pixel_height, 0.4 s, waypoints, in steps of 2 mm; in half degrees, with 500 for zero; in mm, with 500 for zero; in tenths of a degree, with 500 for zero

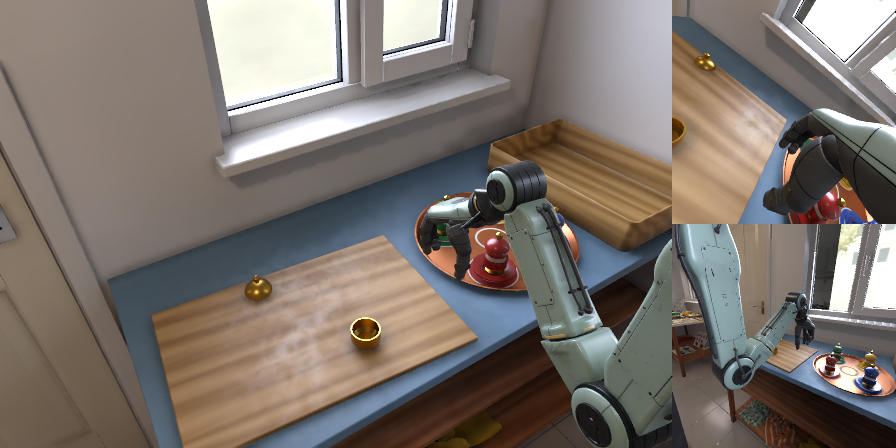R 189 654 745, 1 100 0, -44 0 90, 72, tips 19 10 149, 31 101 151, 8 102 150, -14 48 80. Base. Camera 1543, -3 60 80, 100 4 0

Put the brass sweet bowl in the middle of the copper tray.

R381301430500465500503t500499500i500502500m500501500r500500500 B500500500
